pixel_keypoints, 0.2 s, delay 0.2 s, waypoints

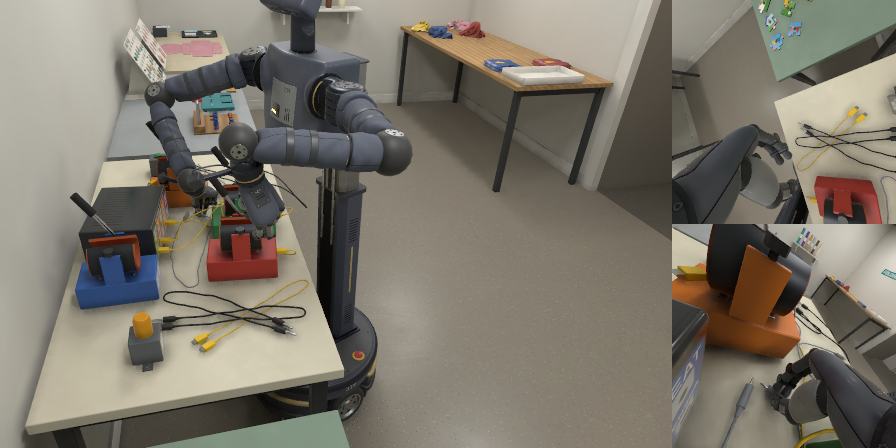R -467 -42 1754, -13 79 60, 21 -57 80, 3, tips 18 36 124, 24 54 125, 6 54 124, -10 42 58, -21 41 52. L -180 -2 1104, -23 30 93, -56 -82 12, 28, tips 15 -25 124, 24 -69 126, 6 -68 125, -10 -40 66, -22 -39 60. Base. Camera 1711, 4 -85 -52

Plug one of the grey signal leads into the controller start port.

R363438500363486498367478502t500497500i500502500m500502500r500499501l500500500 L421470500409482500423512500t500500500i500500500r500500500l500500500 B500500500
